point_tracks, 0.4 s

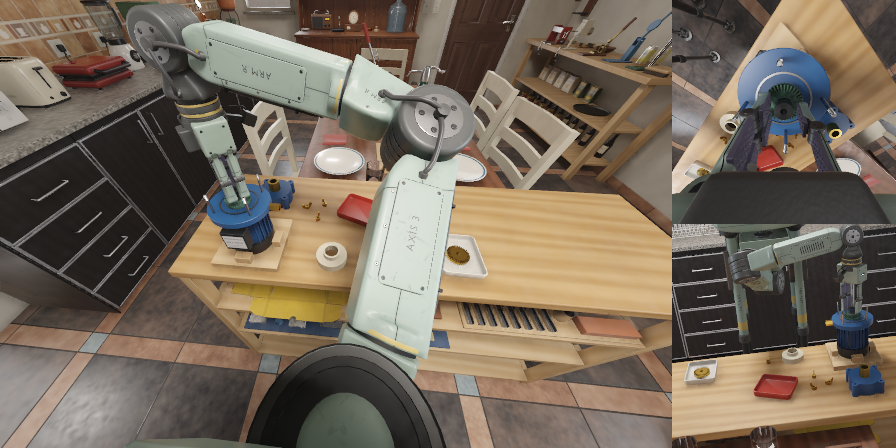R -220 -80 480, 0 69 72, -58 -59 56, 33. Base. Head 5 47. Camera 490, 0 -68 -73
0: (209.1, 130.1, 0.393)
1: (236.3, 191.9, 0.465)
2: (228.1, 179.7, 0.494)
base: (0.000, 0.000, 0.000)
head: (0.087, 0.817)

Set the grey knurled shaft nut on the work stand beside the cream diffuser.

0: (209.5, 129.9, 0.393)
1: (232.2, 188.2, 0.473)
2: (232.3, 182.7, 0.486)
